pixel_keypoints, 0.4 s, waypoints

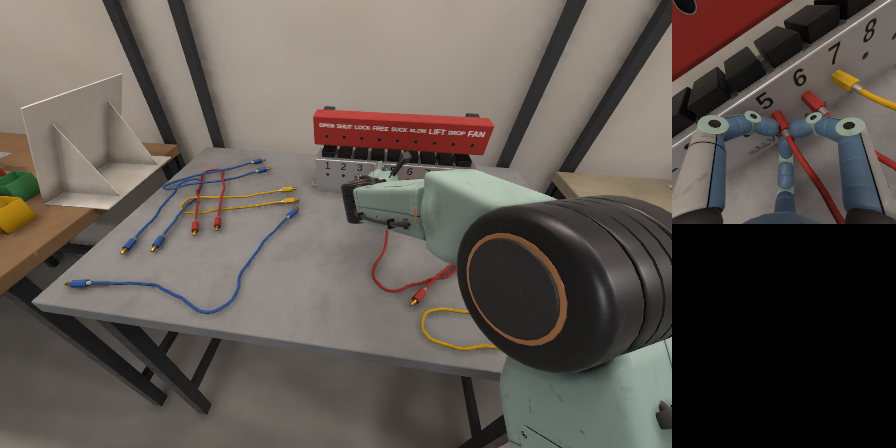R 148 -106 730, 39 -25 89, 40 91 8, 11, tips 0 -15 131, 11 9 132, -9 8 132. Base. Camera 1318, 0 -75 -66

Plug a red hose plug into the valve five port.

R545447503554432503557443502t500516488i477484477m523483477 B500500500
